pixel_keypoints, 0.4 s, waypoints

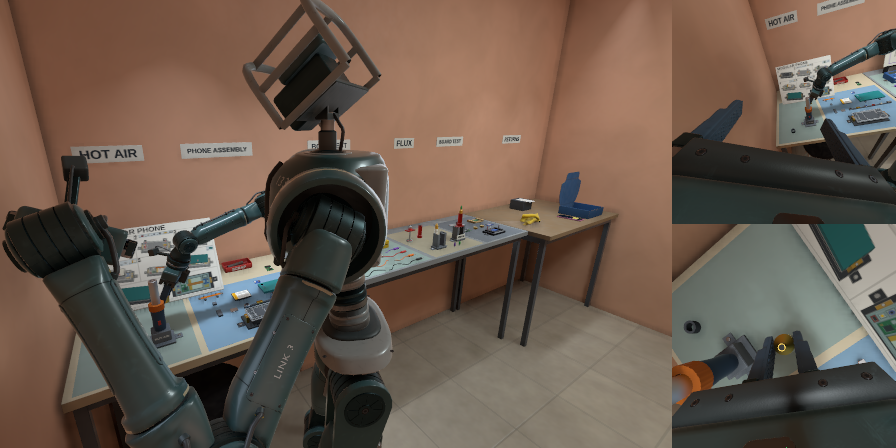R -565 242 1080, -42 88 20, -15 -29 95, 26. L -388 17 501, -54 1 84, 81 29 51, 110. Base. Camera 637, 0 -96 -29

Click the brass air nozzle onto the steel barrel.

R331507406316563413321557406 L236518500 B500500500
